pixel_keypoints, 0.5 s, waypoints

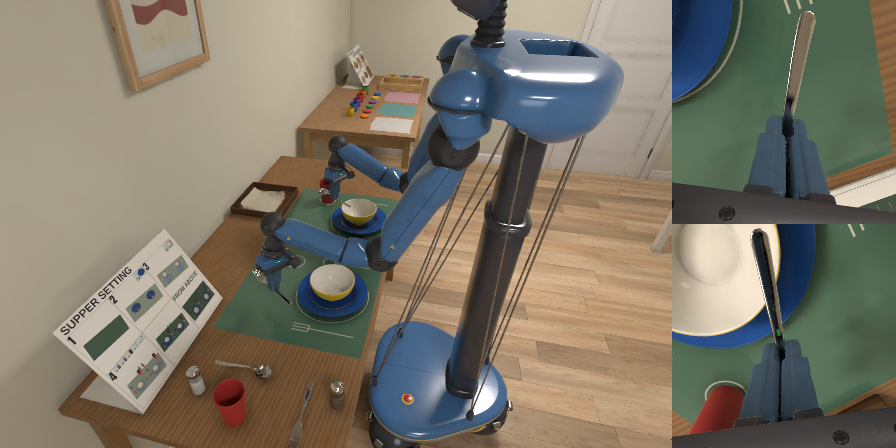R -7 -118 1652, -7 84 54, -63 39 -68, 6. L -197 195 1249, -8 86 50, -72 30 -62, 7. Base. Camera 1719, -1 -83 -56

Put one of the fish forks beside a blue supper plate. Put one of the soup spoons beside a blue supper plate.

R526404557524441553523443558 L461580460461630462463624460 B500500500
